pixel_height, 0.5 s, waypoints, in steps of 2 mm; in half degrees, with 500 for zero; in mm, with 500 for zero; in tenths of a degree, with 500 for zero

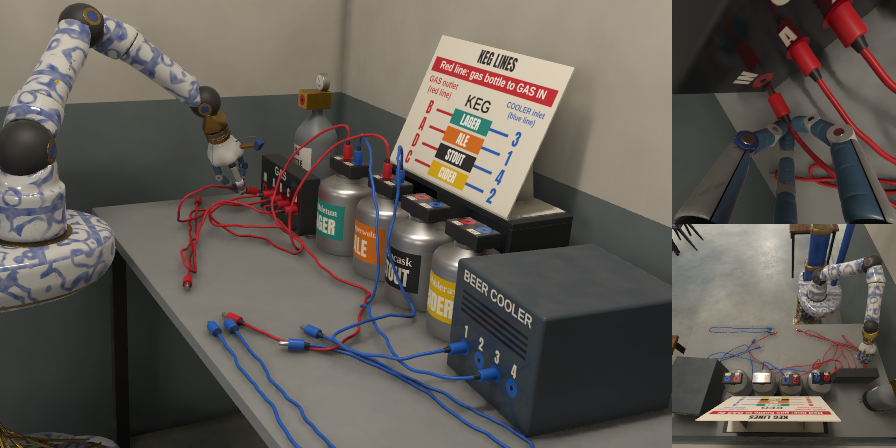R -204 649 2086, 30 89 33, -56 45 -69, 4, tips 0 -4 148, 16 9 146, -4 7 147. Base. Camera 1478, 2 33 94, 100 -6 0

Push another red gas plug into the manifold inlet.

R238185414507503486496t500508496i495497498m505493496 B500500500
